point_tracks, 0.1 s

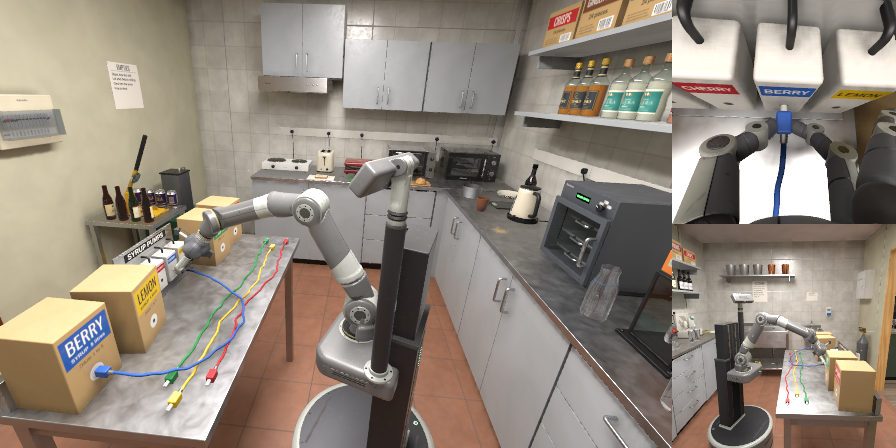R -616 174 1268, -63 68 38, 11 -40 91, 14, tips 0 -20 174, 30 123 158, 0 18 177, -30 126 155. Base. Camera 736, 4 -93 -37
0: (195.1, 246.9, 1.223)
1: (178.9, 268.7, 1.252)
2: (183.7, 264.2, 1.284)
3: (0.000, -0.020, 0.174)
4: (0.030, 0.123, 0.158)
5: (0.000, 0.018, 0.177)
6: (-0.030, 0.126, 0.155)
base: (0.000, 0.000, 0.000)

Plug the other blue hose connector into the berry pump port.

0: (194.4, 247.0, 1.223)
1: (179.1, 267.8, 1.259)
2: (181.9, 265.1, 1.278)
3: (0.000, 0.015, 0.155)
4: (0.030, 0.127, 0.154)
5: (0.000, -0.035, 0.141)
